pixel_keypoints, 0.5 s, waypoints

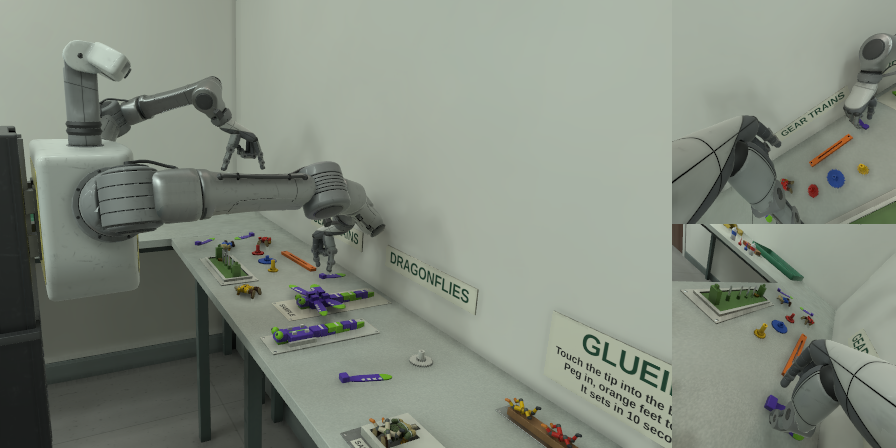R -37 120 1569, -5 97 24, -60 -22 77, 21, tips 14 25 134, 17 77 136, 6 47 80, -11 44 71. L -282 -177 1633, -4 97 24, -85 9 -51, 73, tips 9 10 133, 16 -112 134, 6 -47 80, -11 -44 72. Base. Camera 545, 4 -97 -25

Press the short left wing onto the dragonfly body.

R488512503489572507484568501t502508500i500491500m500500500r500500500 L408354500392414499423412501t500500500i500500501m500499501r500500500 B500500500
